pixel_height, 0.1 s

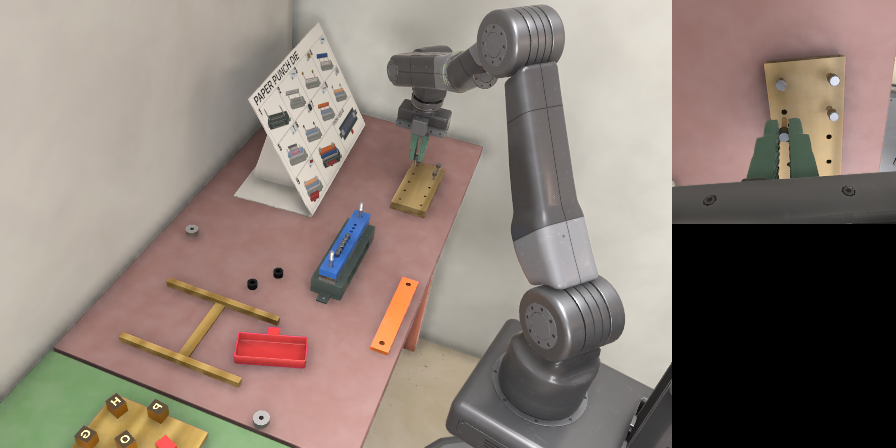R 246 835 1240, 0 100 0, 93 0 -37, 8. Base. Camera 908, 5 65 76, 100 -7 0

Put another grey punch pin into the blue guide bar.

R414149096500500500492 B500500500
